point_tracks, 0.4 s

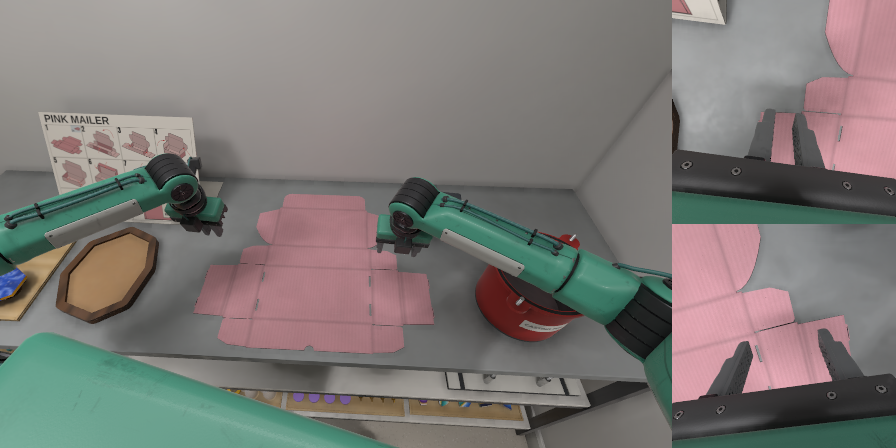R 145 60 762, 2 47 88, 99 11 -8, 70. L -296 15 774, 2 47 88, 99 11 -8, 19. Base. Head 16 49. Camera 1520, 0 -65 -76
0: (404.5, 224.8, 0.656)
1: (377.0, 246.2, 0.766)
2: (415.2, 250.5, 0.759)
10: (191.3, 203.0, 0.668)
11: (219.8, 230.2, 0.772)
12: (204.1, 228.5, 0.776)
base: (0.000, 0.000, 0.000)
head: (0.278, 0.855)

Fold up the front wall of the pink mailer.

0: (413.4, 239.7, 0.687)
1: (398.4, 254.3, 0.800)
2: (407.8, 254.7, 0.799)
10: (209.2, 230.9, 0.707)
11: (231.4, 246.8, 0.819)
12: (223.6, 246.5, 0.820)
